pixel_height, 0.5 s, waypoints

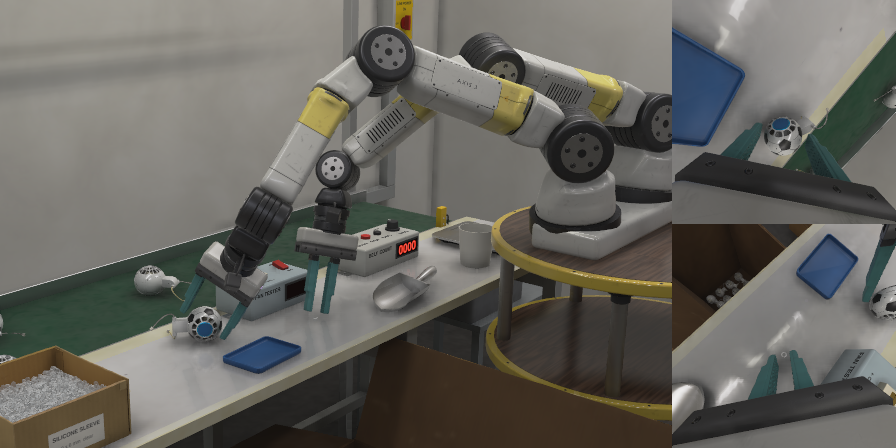R -29 669 1781, -14 94 -31, -95 -22 -23, 22. L -224 648 1661, -42 83 36, -84 -51 19, 74. Camera 695, 0 27 96, 100 -1 0

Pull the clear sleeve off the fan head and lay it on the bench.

R320266099500500500500 L218286112500500500500
